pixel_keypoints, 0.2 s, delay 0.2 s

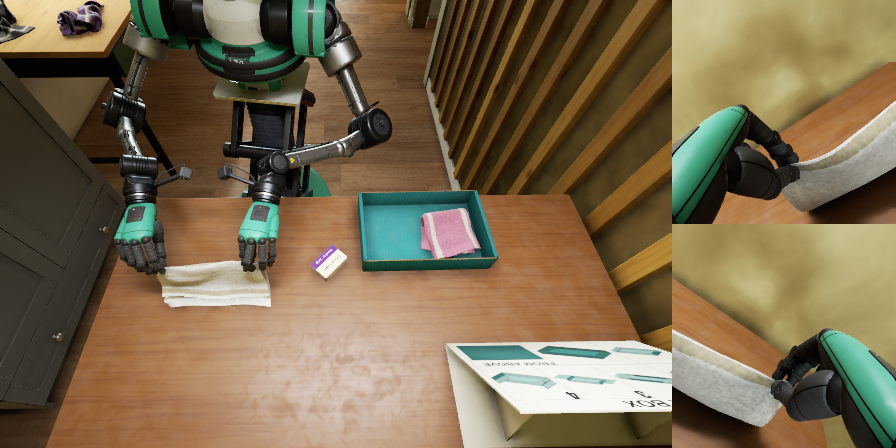R -382 90 736, 14 89 43, 9 42 -90, 0, tips 19 46 122, 22 61 126, 4 56 125, -12 52 121, -28 54 110. L -187 88 735, -14 89 43, 5 -42 91, 0, tips 17 -37 125, 22 -52 126, 8 -50 125, -13 -47 121, -28 -49 110. Base. Camera 774, 0 -55 -84

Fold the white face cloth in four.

R313480555334549545331556545t503533479i497473488m501490494r500500500l500501500 L420479554419549545417555545t505455474i495528485m497511494r500500500l500499500 B500500500
